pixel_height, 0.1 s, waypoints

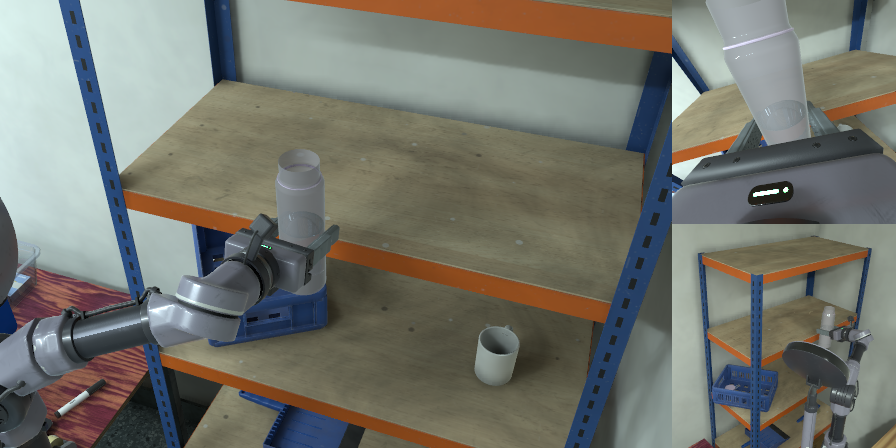R -41 655 830, 42 23 88, 90 0 -43, 67. Camera 1150, 0 62 79, 100 0 0

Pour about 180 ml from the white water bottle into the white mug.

R321284404498494501490
